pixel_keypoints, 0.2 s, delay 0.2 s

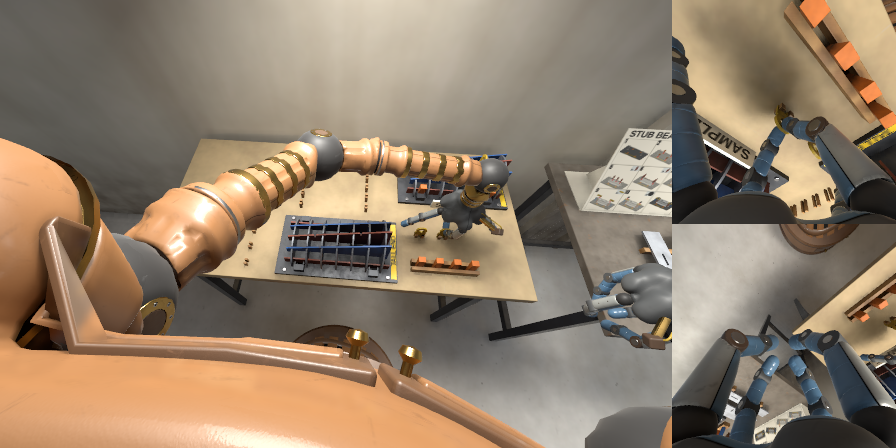R 592 194 598, 0 47 88, 6 -88 47, 28, tips 0 -24 179, 24 0 179, 0 24 179, -24 0 179. L 370 17 906, 0 47 88, -8 88 -47, 0, tips 0 9 179, 146 0 158, 0 -10 180, -145 0 158. Base. Head 17 62. Camera 867, 0 -47 -88

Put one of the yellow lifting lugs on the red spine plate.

R824611500772649497761611503t500500500i500500500m500500500r500500500 L626474483612505488611501483t500471478i487500511m500540465r514500510 B500500500 E500500
